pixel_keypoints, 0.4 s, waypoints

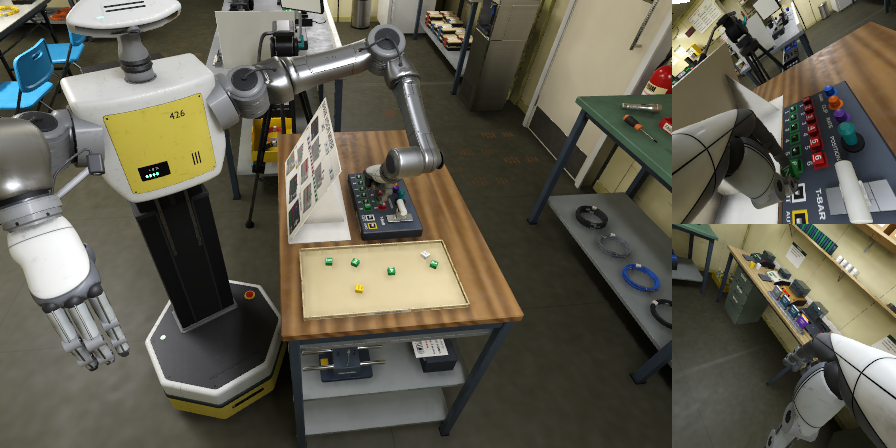R -314 124 548, -3 72 69, 57 58 -58, 104, tips 9 -10 133, 25 112 135, 7 113 135, -11 113 131. L 128 -80 1230, -3 72 70, 45 63 -63, 6, tips 16 -34 134, 17 -63 135, 7 -49 68, -11 -46 60. Base. Camera 899, 3 -72 -69

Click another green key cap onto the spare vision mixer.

R230546500258590500279688500 L539391541536440543532436535t505463483i507535480m500500500r500501500 B500500500
